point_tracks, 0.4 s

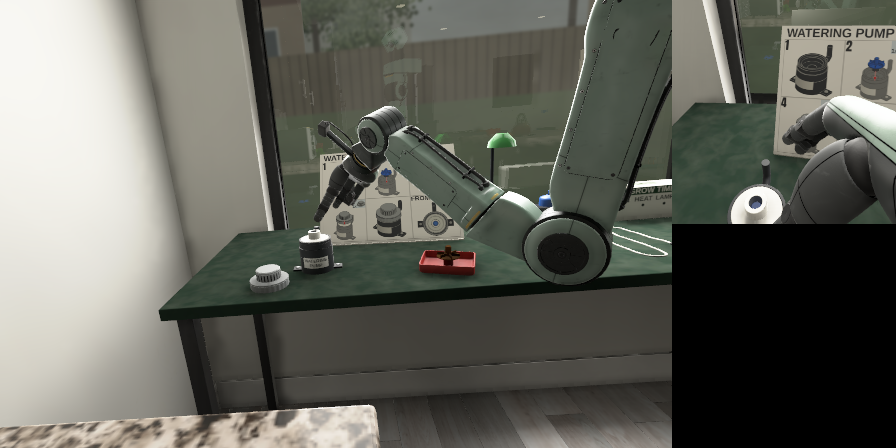R -21 -40 832, -50 78 38, 22 -31 92, 115, tips 20 -14 147, 30 125 149, 8 125 150, -13 48 80. Base. Camera 1104, -9 -96 -25
0: (352.5, 164.0, 0.786)
1: (318.8, 214.4, 0.770)
2: (332.8, 199.4, 0.895)
3: (0.020, -0.014, 0.147)
4: (0.030, 0.125, 0.149)
5: (0.008, 0.125, 0.150)
6: (-0.013, 0.048, 0.080)
base: (0.000, 0.000, 0.000)

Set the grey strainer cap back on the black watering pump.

0: (342.2, 164.6, 0.789)
1: (316.7, 217.7, 0.772)
2: (320.9, 201.9, 0.885)
3: (0.020, -0.003, 0.149)
4: (0.030, 0.115, 0.150)
5: (0.008, 0.114, 0.150)
6: (-0.013, 0.048, 0.079)
